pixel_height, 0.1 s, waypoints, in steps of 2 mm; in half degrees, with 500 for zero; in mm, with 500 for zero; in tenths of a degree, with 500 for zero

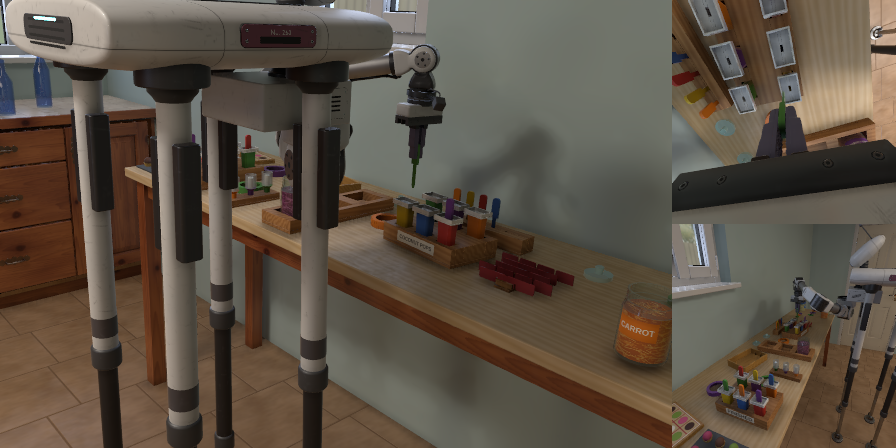R 208 314 1539, -1 100 1, -81 0 -58, 6. Base. Camera 1407, 1 31 95, 100 -4 0

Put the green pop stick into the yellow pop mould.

R408163533499501500494 B500500500
